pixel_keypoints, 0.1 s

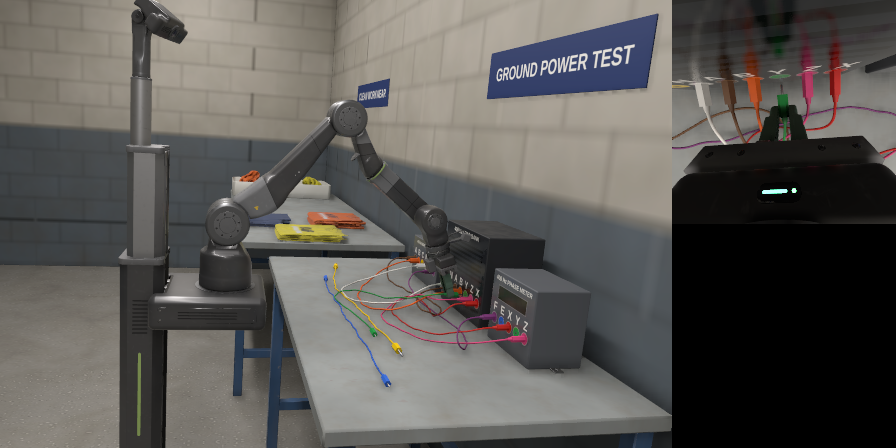R 328 197 1639, 27 94 23, 18 19 -96, 14. Base. Camera 1370, 7 -98 -17

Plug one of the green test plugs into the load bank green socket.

R604545502612600498614604506 B500500500
